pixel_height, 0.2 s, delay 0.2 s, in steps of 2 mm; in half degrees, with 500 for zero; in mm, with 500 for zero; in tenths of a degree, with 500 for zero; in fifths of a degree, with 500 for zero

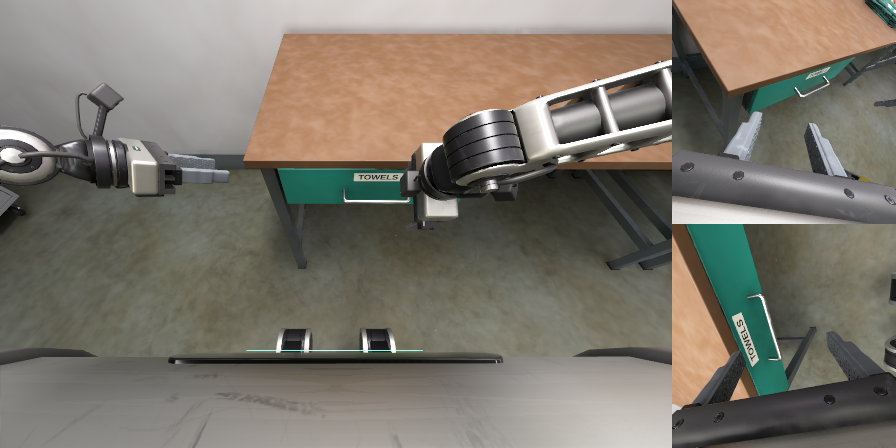R 147 344 272, 0 91 41, 0 41 -91, 100. L -223 295 301, 66 57 49, 69 -20 -69, 53. Base. Head 0 58. Camera 1179, 0 85 53, 100 0 0

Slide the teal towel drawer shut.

R417197423495500500500 L213169442500500500500 B500500500 E500500
